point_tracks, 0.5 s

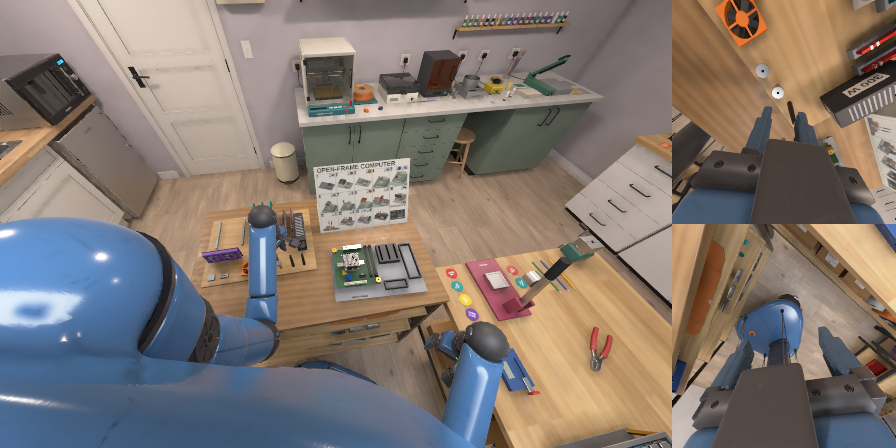R 318 384 649, 0 62 79, 82 45 -36, 94. L -212 106 831, 0 56 83, 54 -70 47, 35. Base. Head 20 52. Camera 1703, 0 -61 -79
0: (463.1, 348.1, 0.555)
1: (425.7, 342.7, 0.670)
2: (464.7, 368.8, 0.629)
10: (270.1, 235.0, 0.732)
11: (282.6, 246.0, 0.844)
12: (272.9, 257.2, 0.819)
base: (0.000, 0.000, 0.000)
head: (0.349, 0.909)

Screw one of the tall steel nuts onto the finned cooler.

0: (463.1, 348.0, 0.555)
1: (425.7, 342.7, 0.670)
2: (464.7, 368.8, 0.629)
10: (268.7, 239.7, 0.769)
11: (280.4, 251.8, 0.878)
12: (271.4, 262.6, 0.849)
head: (0.347, 0.909)
